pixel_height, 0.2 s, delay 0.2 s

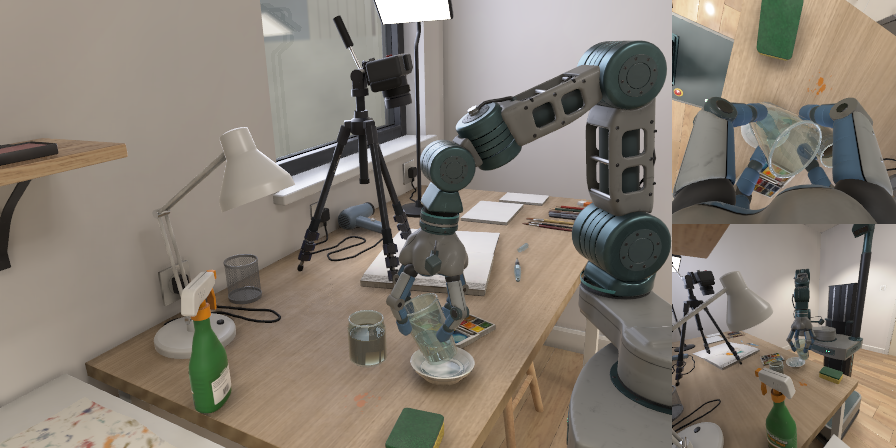R 117 446 842, -15 99 -1, -54 -7 84, 64, tips 0 -42 157, 40 0 156, 0 40 156, -43 0 157. Camera 578, -2 30 95, 100 7 0

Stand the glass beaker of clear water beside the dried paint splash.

R381338113505483528485t499522493i480493494m492478493r535494484
